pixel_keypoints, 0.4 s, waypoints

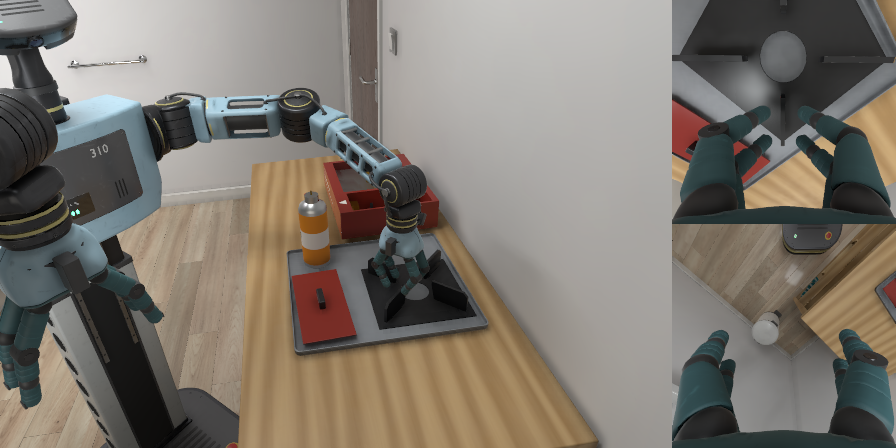R -257 122 473, 5 85 52, 60 -44 67, 112, tips 19 -66 131, 19 66 131, -19 66 131, -19 -66 131. L 135 119 958, 5 86 51, 80 27 -54, 27, tips 18 22 131, 19 -22 131, -19 -21 131, -19 22 131. Camera 685, -5 -85 -52

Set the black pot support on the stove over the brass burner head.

R209531500186738500309621500 L563537526574612524552599526t500500499i500499500m500500500r500501500
